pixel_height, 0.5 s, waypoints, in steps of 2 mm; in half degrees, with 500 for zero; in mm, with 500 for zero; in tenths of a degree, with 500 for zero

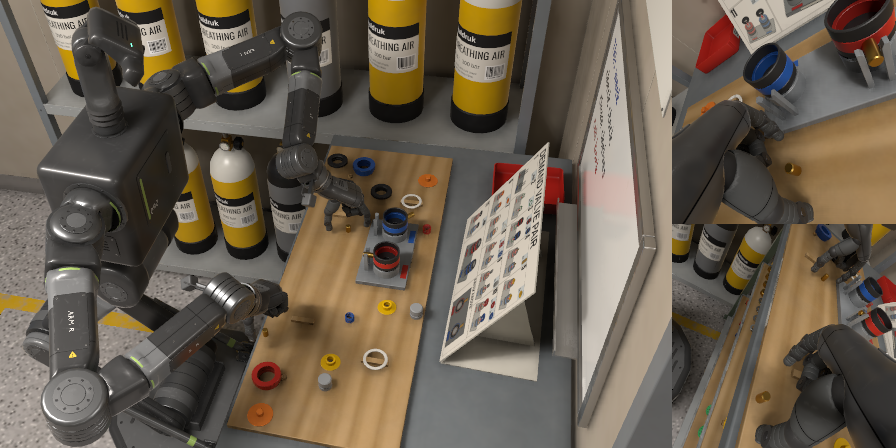R -210 1164 901, 0 100 0, 42 0 91, 47, tips 15 4 124, 15 89 125, 6 44 74, -10 41 66, -22 39 59. L -32 1191 1197, 0 100 1, -100 0 -9, 50, tips 15 -3 125, 15 -91 126, 7 -44 74, -10 -40 66, -21 -39 59. Base. Camera 2049, -4 70 71, 100 5 0

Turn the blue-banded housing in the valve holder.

R262319442500500500499t500500500i500500500m500500500r500500499l500500499 L352203463499568500499t500500500i500500500m500500500r500500500l500500500 B500500500
